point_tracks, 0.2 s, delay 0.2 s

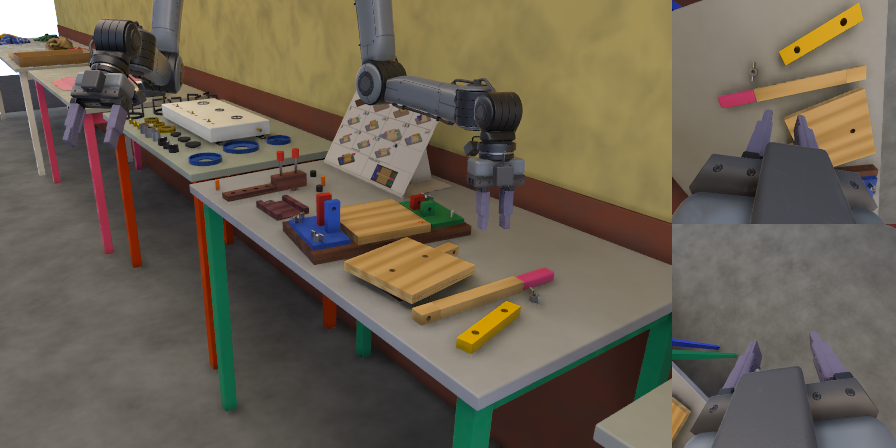R -440 -153 1089, -13 95 -29, -98 -7 19, 70. L 301 -4 1161, 2 97 24, -99 5 -13, 33. Base. Camera 1407, 0 -92 -38
0: (105.7, 79.1, 1.124)
1: (112.7, 139.0, 1.080)
2: (67.5, 136.8, 1.098)
10: (495.2, 158.6, 1.132)
11: (479.2, 221.8, 1.158)
12: (505.7, 220.4, 1.164)
base: (0.000, 0.000, 0.000)

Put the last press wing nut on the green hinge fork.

0: (105.8, 79.1, 1.124)
1: (112.8, 139.1, 1.081)
2: (67.6, 136.9, 1.098)
10: (536.6, 177.9, 1.116)
11: (520.0, 242.1, 1.138)
12: (547.2, 240.9, 1.143)
